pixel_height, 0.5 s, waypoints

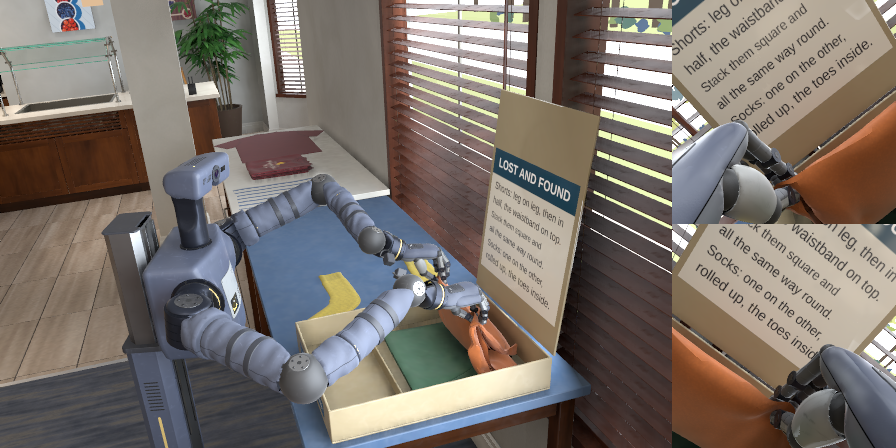R 266 761 1217, 40 90 19, 84 -44 32, 0, tips 14 38 123, 22 52 126, 1 52 126, -13 47 122, -27 49 110. L 220 761 1409, 44 90 0, -90 43 -9, 1, tips 15 -36 124, 22 -51 126, 4 -53 126, -13 -48 122, -27 -49 110. Base. Camera 938, -3 38 93, 100 9 0

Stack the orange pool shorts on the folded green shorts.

R436354089500500501500t507537479i496473486m504487493r500500500l500500500 L408314089500500501499t506458477i496526486m501511494r500500499l500500500
